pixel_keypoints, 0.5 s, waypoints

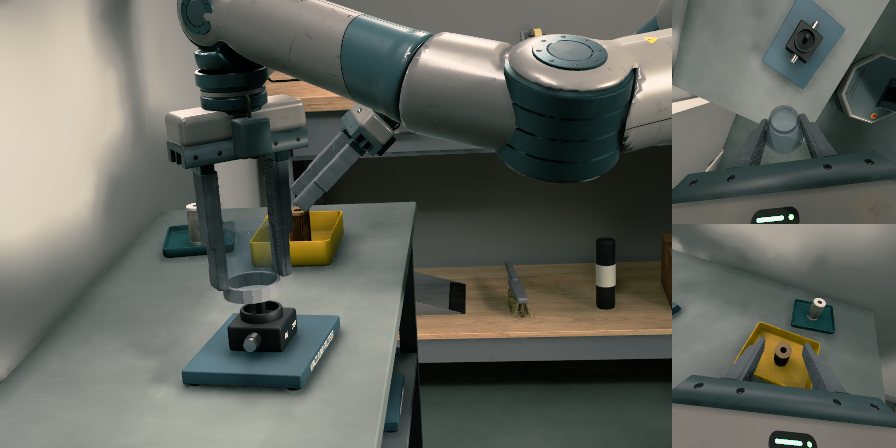R -51 -45 1694, -68 72 13, -11 -28 95, 70. L -85 45 1119, 7 96 28, 88 -19 44, 57. Camera 520, -7 -96 -28

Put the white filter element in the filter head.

R467343525416439520413416528 L404391500445555498384576502
